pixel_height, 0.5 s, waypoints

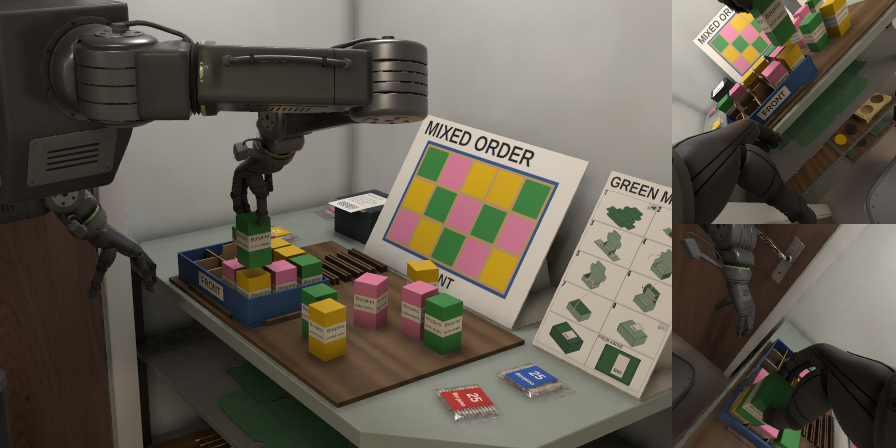R -130 485 1438, 1 100 -3, -56 3 83, 37, tips 13 13 105, 20 63 105, 6 63 105, -8 35 50, -18 34 45. L -352 625 1468, -6 100 -5, -87 -8 -48, 81, tips 13 10 103, 18 -89 104, 3 -90 105, -11 -90 102, -24 -88 86. Base. Camera 678, 0 33 94, 100 0 0

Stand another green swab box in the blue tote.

R221203181499500499485t501506499i500497499m500497499r500500500l500500500 L121288053500500500500 B500500500
